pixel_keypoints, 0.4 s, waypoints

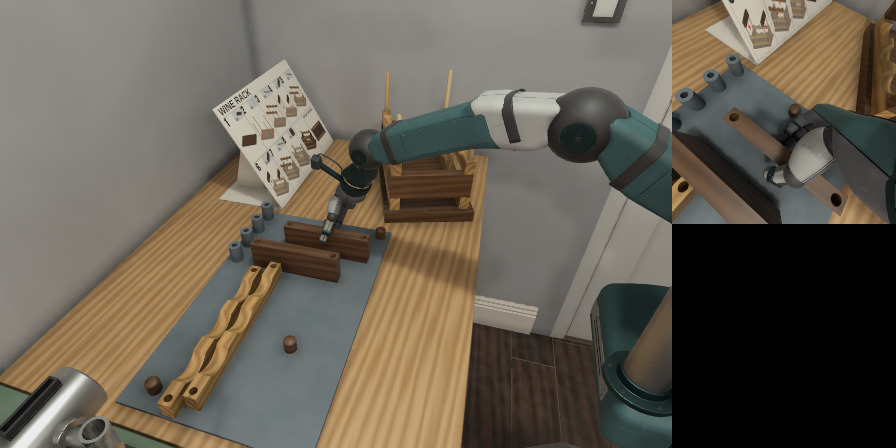R -22 25 947, -41 90 16, 12 -12 98, 44, tips 15 17 124, 21 76 125, 4 76 125. Base. Camera 1403, -3 -80 -60

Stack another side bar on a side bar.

R511442500487518507491512494t500507500i500494500m500493500 B500500500
